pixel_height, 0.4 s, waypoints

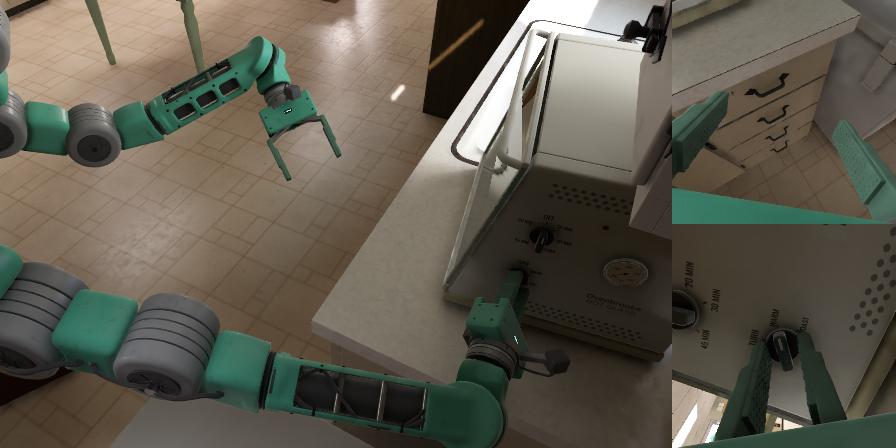R 277 626 481, 47 0 88, 44 87 -23, 26. L -54 677 830, 43 57 -69, -90 24 -37, 104. Base. Camera 752, 0 72 69, 100 1 0

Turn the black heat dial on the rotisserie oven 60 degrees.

R507312125496506491547 L311162075 B500500500
